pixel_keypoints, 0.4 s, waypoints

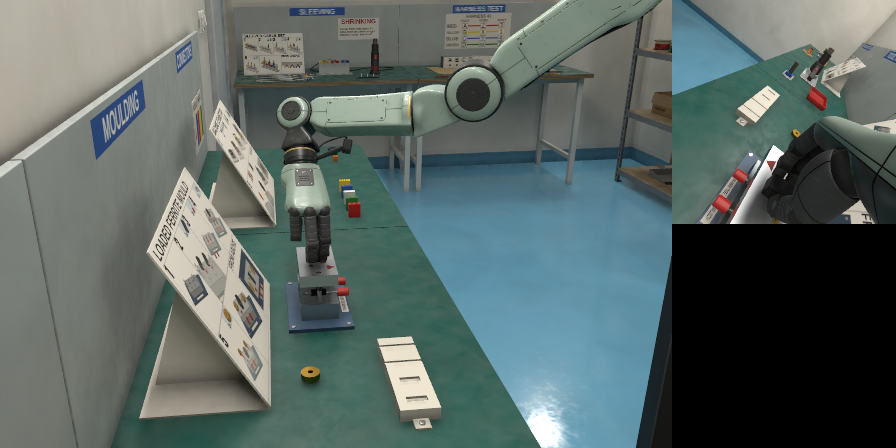R -38 50 1221, 1 94 35, 12 35 -93, 16, tips 20 38 149, 30 73 150, 8 73 150, -13 51 67. Base. Camera 597, -1 -94 -35

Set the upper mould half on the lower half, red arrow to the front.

R478450501478536495480543507t502528490i498485494m499485493r500499501 B500500500
